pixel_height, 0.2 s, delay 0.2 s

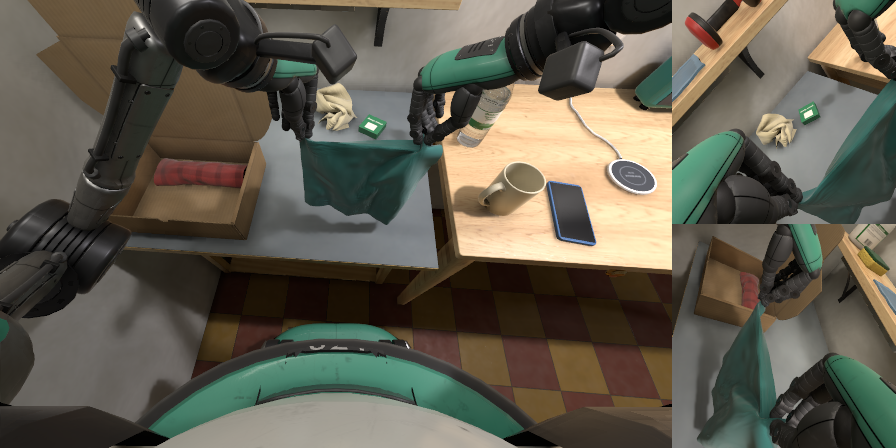R 132 274 284, 0 100 0, -83 0 56, 0, tips 16 42 122, 20 55 126, 5 40 122, -13 47 121, -28 49 109. L -50 274 298, 0 100 0, -36 1 -93, 0, tips 13 -43 125, 23 -48 125, 5 -51 126, -13 -47 122, -28 -49 110. Base. Head 0 55. Camera 543, 0 89 46, 100 0 0

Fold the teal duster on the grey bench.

R424140265501529500501t502519491i499485493m500499499r500500500l500500500 L301134264500502499500t505469486i496514493m500509496r500499500l500500500
